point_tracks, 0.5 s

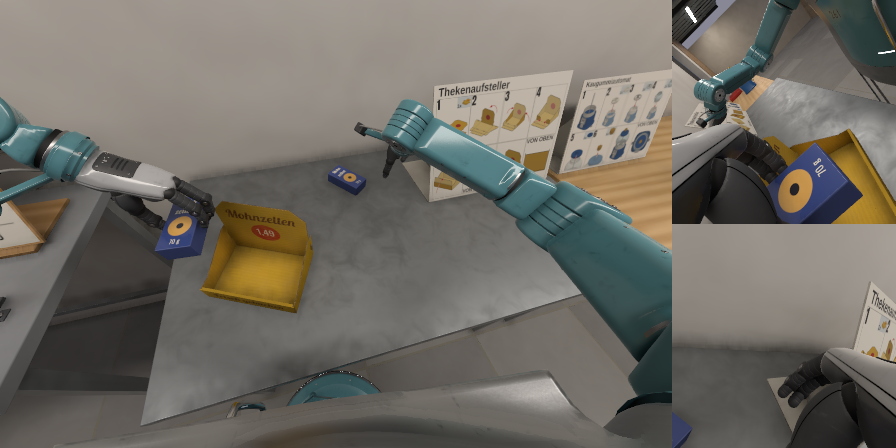R 156 -162 607, -8 44 89, 59 -70 40, 64, tips 15 7 124, 21 86 125, 4 86 125. L -260 -3 386, 10 58 81, -99 16 0, 50, tips 15 -13 124, 21 -78 126, 4 -78 126. Base. Camera 500, 0 -60 -80
0: (409.3, 126.7, 0.500)
1: (384.8, 172.8, 0.590)
2: (399.9, 154.3, 0.624)
3: (0.015, 0.007, 0.124)
4: (0.021, 0.086, 0.125)
5: (0.004, 0.086, 0.125)
10: (124.0, 166.7, 0.289)
11: (163.8, 224.7, 0.386)
12: (204.1, 218.0, 0.386)
13: (0.015, -0.013, 0.124)
14: (0.021, -0.078, 0.126)
15: (0.004, -0.078, 0.126)
base: (0.000, 0.000, 0.000)

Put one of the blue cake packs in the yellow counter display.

0: (409.3, 126.6, 0.501)
1: (384.8, 172.7, 0.591)
2: (399.9, 154.3, 0.625)
10: (198.0, 211.3, 0.364)
11: (219.9, 248.5, 0.463)
12: (244.2, 251.2, 0.453)
13: (0.016, -0.030, 0.122)
14: (0.020, -0.068, 0.124)
15: (0.004, -0.072, 0.124)
